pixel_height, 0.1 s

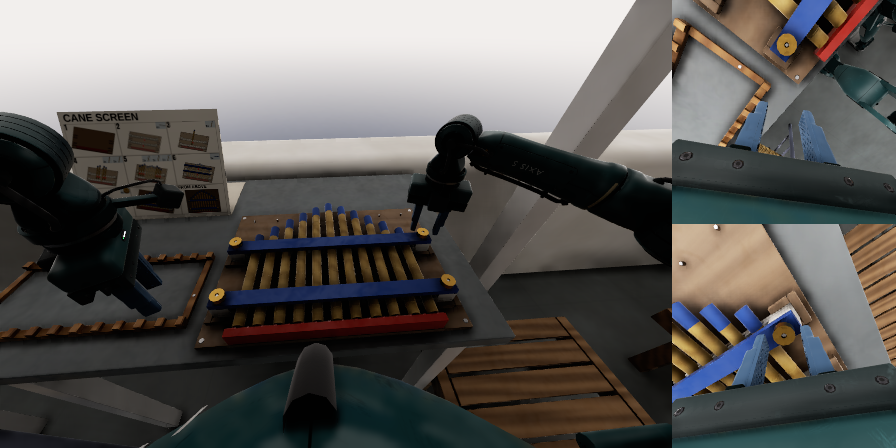R 207 353 384, -1 100 0, 96 1 -29, 38. L -271 293 175, 0 100 -1, 49 -1 -87, 38. Base. Head -4 42. Camera 433, 0 67 74, 100 0 0

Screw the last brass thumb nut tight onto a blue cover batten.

R429218109500500500500 B500500500
